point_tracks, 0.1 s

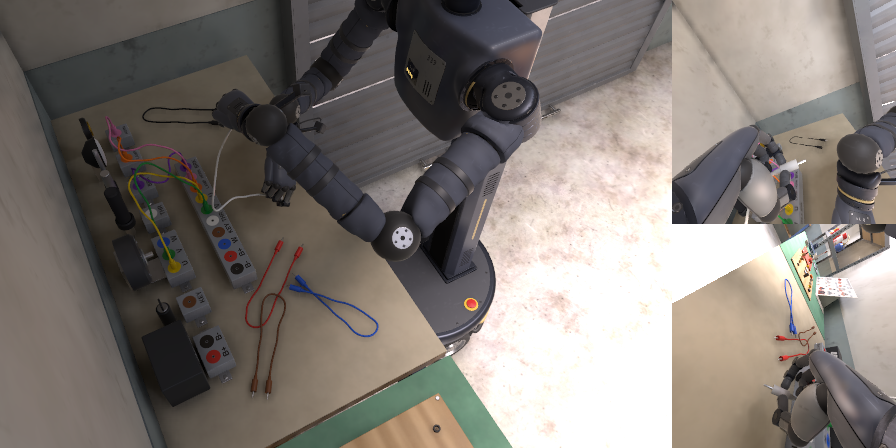R -151 -60 1457, -40 63 66, 33 78 -54, 1, tips 18 34 106, 20 56 108, 7 45 63, -10 42 56, -22 42 51. L -193 -216 1256, -6 22 97, 68 73 -13, 1, tips 18 -35 106, 18 -56 108, 6 -46 62, -10 -43 56, -22 -42 51. Base. Camera 1214, 0 -57 -82
0: (290.5, 164.4, 1.378)
1: (271.9, 195.3, 1.463)
2: (274.2, 201.9, 1.451)
3: (0.018, 0.034, 0.106)
4: (0.020, 0.056, 0.108)
5: (0.007, 0.045, 0.063)
6: (-0.010, 0.042, 0.056)
7: (-0.022, 0.042, 0.051)
10: (237.6, 95.9, 1.139)
11: (246.8, 124.0, 1.255)
12: (240.1, 116.8, 1.257)
13: (0.018, -0.035, 0.106)
14: (0.018, -0.056, 0.108)
15: (0.006, -0.046, 0.062)
16: (-0.010, -0.043, 0.056)
17: (-0.022, -0.042, 0.051)
base: (0.000, 0.000, 0.000)

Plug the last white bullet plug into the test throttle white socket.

0: (287.7, 149.3, 1.353)
1: (264.8, 180.4, 1.434)
2: (266.6, 186.8, 1.423)
3: (0.019, 0.042, 0.103)
4: (0.021, 0.047, 0.104)
5: (0.007, 0.045, 0.062)
10: (237.6, 101.3, 1.164)
11: (239.0, 136.9, 1.270)
12: (233.3, 129.8, 1.275)
13: (0.018, -0.042, 0.103)
14: (0.020, -0.049, 0.104)
15: (0.006, -0.045, 0.063)
